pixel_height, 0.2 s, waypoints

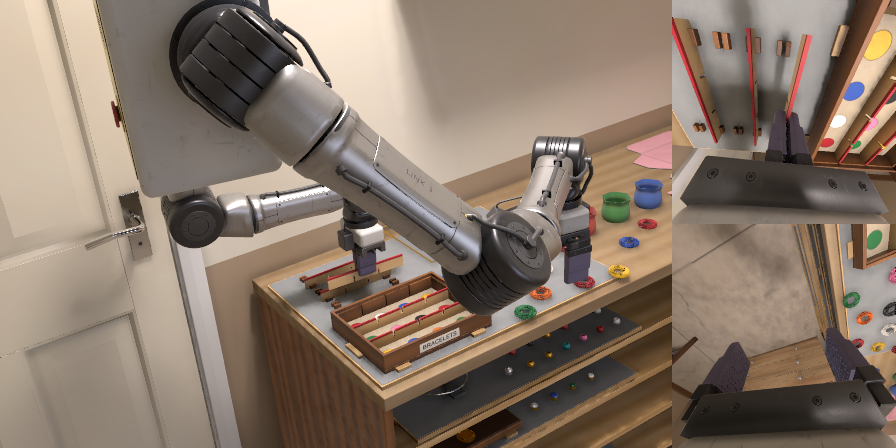R 291 640 1128, 0 100 0, -31 0 95, 94. L -24 785 1429, 0 100 0, 44 0 -90, 2. Base. Camera 864, -5 43 90, 99 11 0

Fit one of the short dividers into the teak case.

R557259225 L372264090500520501498
